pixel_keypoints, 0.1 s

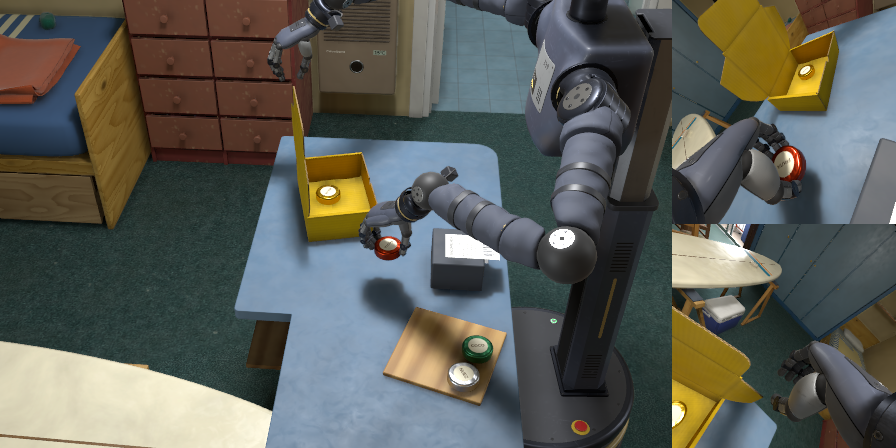R -106 -354 1933, -6 78 63, -99 5 -14, 28, tips 15 26 124, 21 68 125, 4 68 125, -12 69 122, -28 71 109. L 111 41 1737, 2 77 63, 79 38 -49, 51, tips 15 -11 124, 21 -77 125, 4 -78 125, -12 -71 122, -27 -73 109. Base. Camera 1236, -2 -77 -63

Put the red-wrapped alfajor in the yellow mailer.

R456205500462275500445276500t500500500m500500500r500500500l500500500 L540437519549512519530495517t501488499i500509499m500504499l500500500 B500500500
